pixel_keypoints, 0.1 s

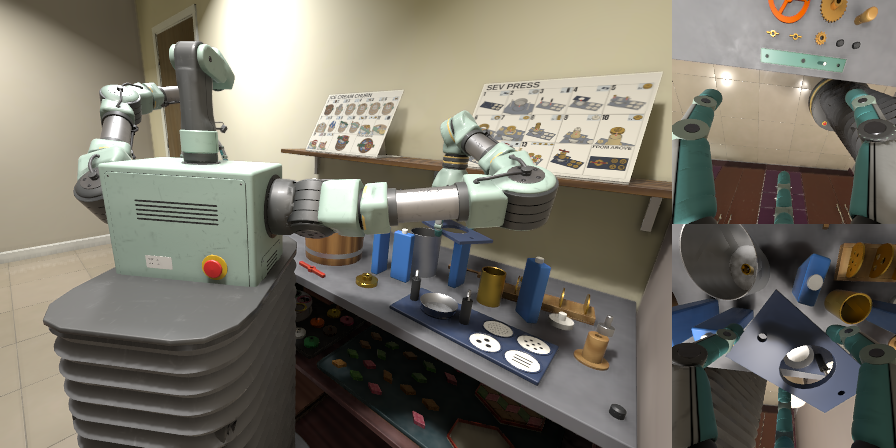R 287 4 804, -5 96 29, 42 28 -86, 102, tips 0 -59 147, 51 31 147, -50 30 147. L -489 -237 1141, -4 96 28, 99 7 -10, 142, tips 0 82 147, 71 -41 147, -71 -41 147. Base. Camera 1213, 4 -96 -28

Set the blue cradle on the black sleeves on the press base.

R615436492598496488620514494t502507500i467492496m530492496 L366353500 B500500500
